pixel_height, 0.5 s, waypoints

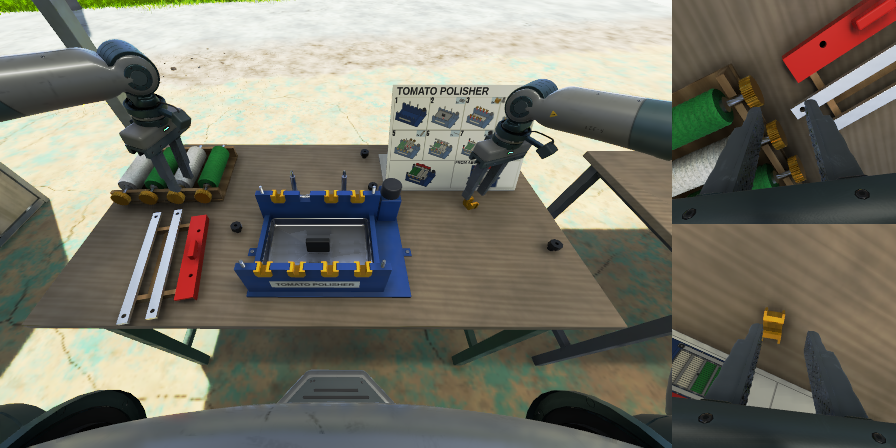R 397 506 506, 0 100 -1, -94 0 -33, 42. L -396 431 474, -14 99 -1, -25 -4 -97, 42. Base. Head 0 52. Camera 565, 0 79 61, 100 0 0

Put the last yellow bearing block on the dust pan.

R477193051501505500500 L164166114513392493500 B500500500 E501500
